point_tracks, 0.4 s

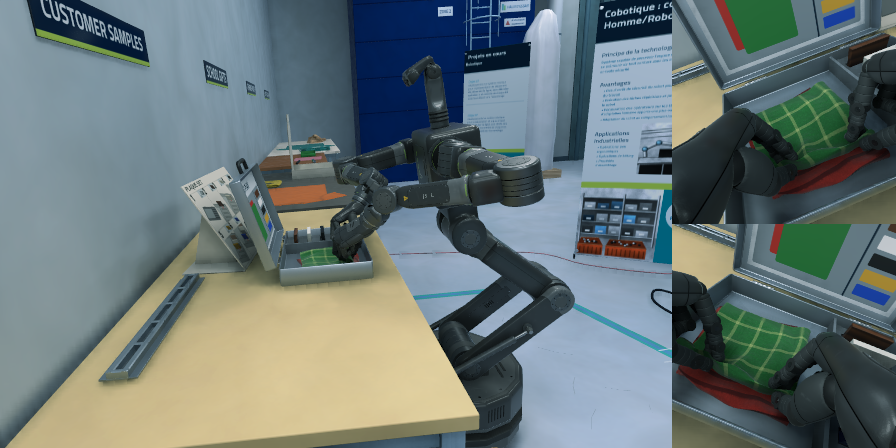R 29 65 1290, 7 99 -12, -100 7 -4, 1, tips 14 35 123, 25 49 125, 7 54 124, -10 42 58, -22 41 52. L 34 91 1192, 3 79 61, 100 -7 4, 0, tips 16 -39 124, 24 -53 126, 7 -53 124, -10 -42 58, -22 -40 53. Base. Camera 1245, -7 -96 -26
0: (341.7, 205.4, 1.304)
1: (347.9, 243.9, 1.290)
2: (341.1, 244.4, 1.289)
3: (0.014, 0.035, 0.123)
4: (0.025, 0.049, 0.125)
5: (0.007, 0.054, 0.124)
6: (-0.010, 0.042, 0.058)
7: (-0.022, 0.041, 0.052)
10: (346.7, 221.2, 1.119)
11: (350.6, 254.8, 1.192)
12: (343.6, 255.3, 1.191)
13: (0.016, -0.039, 0.124)
14: (0.024, -0.053, 0.126)
15: (0.007, -0.053, 0.124)
16: (-0.010, -0.042, 0.058)
17: (-0.022, -0.040, 0.053)
base: (0.000, 0.000, 0.000)

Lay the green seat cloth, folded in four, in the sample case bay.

0: (341.2, 205.3, 1.304)
1: (352.6, 243.4, 1.291)
2: (335.7, 244.6, 1.289)
3: (0.015, 0.023, 0.124)
4: (0.023, 0.070, 0.125)
5: (0.006, 0.071, 0.125)
6: (-0.010, 0.041, 0.066)
7: (-0.021, 0.039, 0.058)
10: (346.6, 221.5, 1.119)
11: (356.2, 254.6, 1.193)
12: (338.1, 256.0, 1.191)
13: (0.015, -0.024, 0.124)
14: (0.024, -0.070, 0.125)
15: (0.006, -0.070, 0.125)
16: (-0.010, -0.040, 0.065)
17: (-0.021, -0.039, 0.057)
